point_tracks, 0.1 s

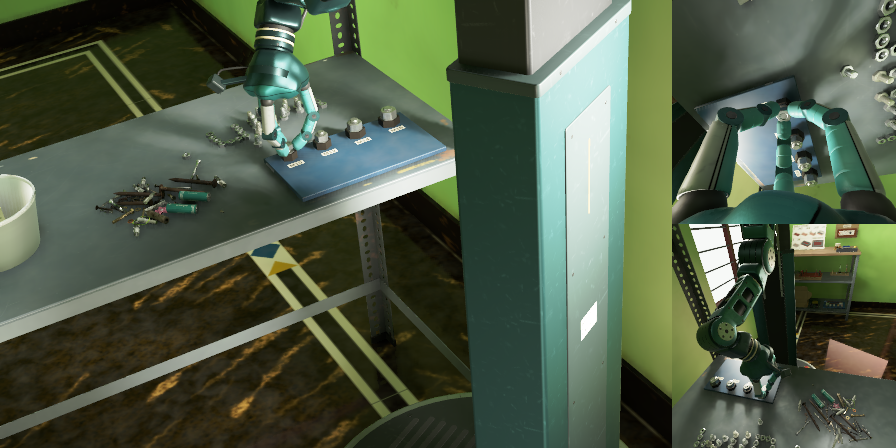R -77 -128 1760, 13 84 53, 37 -54 76, 13, tips 0 -15 152, 12 7 152, -13 7 151. Base. Camera 1566, -12 -84 -54
0: (274.0, 72.3, 1.696)
1: (281.6, 146.7, 1.748)
2: (290.0, 136.7, 1.772)
3: (0.000, -0.015, 0.152)
4: (0.012, 0.007, 0.152)
5: (-0.013, 0.007, 0.151)
base: (0.000, 0.000, 0.000)

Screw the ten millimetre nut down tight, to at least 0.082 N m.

0: (274.3, 72.5, 1.695)
1: (280.9, 144.2, 1.755)
2: (291.1, 139.2, 1.765)
3: (0.000, -0.006, 0.148)
4: (0.002, 0.001, 0.146)
5: (-0.003, 0.001, 0.146)
